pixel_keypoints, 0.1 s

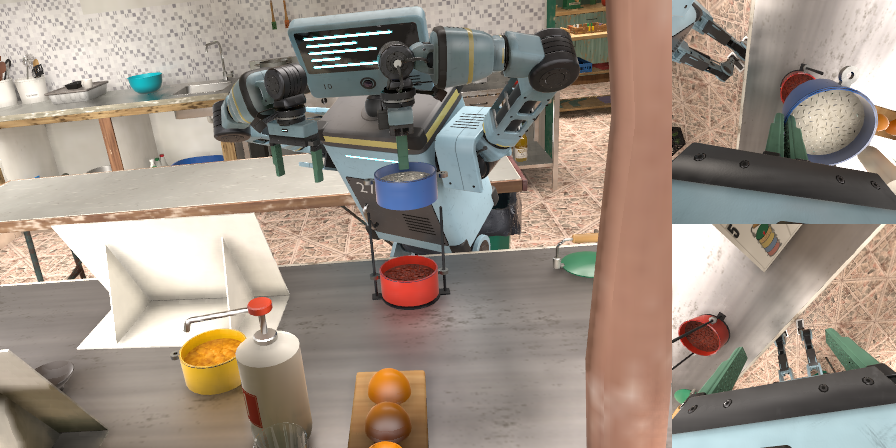R -84 -115 1382, 11 92 38, -76 -16 63, 110. L 141 -128 1264, 12 92 37, -5 38 -92, 4. Base. Camera 659, -11 -92 -38

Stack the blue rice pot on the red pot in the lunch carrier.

R455346500 L560326507564413509564409504 B500500500
